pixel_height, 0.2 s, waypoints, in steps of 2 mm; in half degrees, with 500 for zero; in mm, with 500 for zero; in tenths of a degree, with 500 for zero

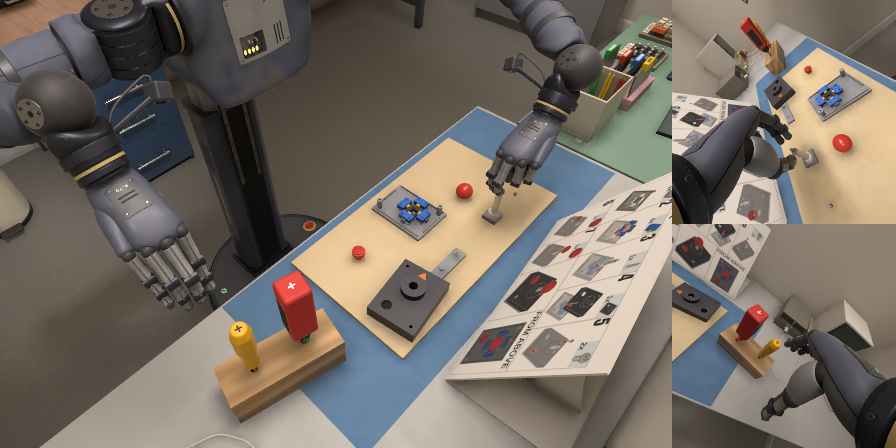R -221 473 342, 0 100 0, 70 0 -71, 96, tips 15 -12 123, 21 106 124, 4 106 125, -13 107 122, -28 104 102. L 283 626 615, -5 100 -4, 71 6 70, 24, tips 15 -27 124, 24 -66 125, 6 -66 125, -10 -40 66, -21 -39 60. Base. Camera 1585, -4 77 64, 100 5 0

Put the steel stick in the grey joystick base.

R179261555 L502182478500500500501t500500500i500501500m500501500r500500500l500500500 B500500500
